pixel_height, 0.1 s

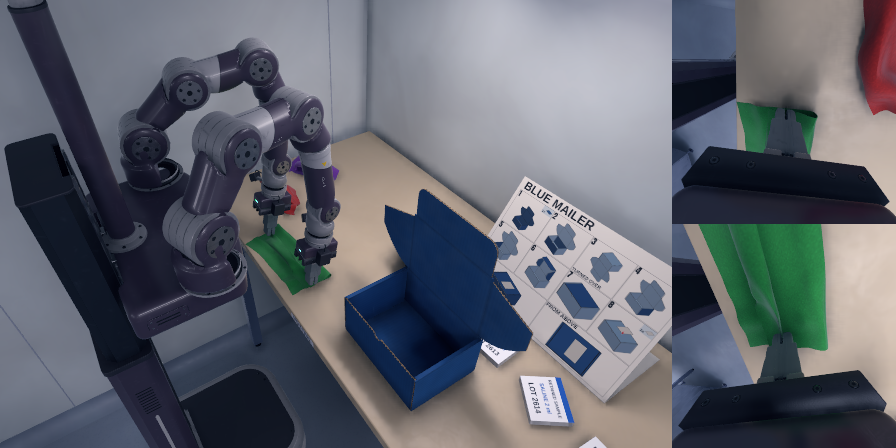R -88 932 861, -18 98 -11, 83 21 52, 2. L -218 932 1054, -19 97 -12, 83 22 52, 2. Base. Camera 951, -2 66 75, 100 3 0

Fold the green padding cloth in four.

R309278018507499489501 L267229018508499488501 B500500500
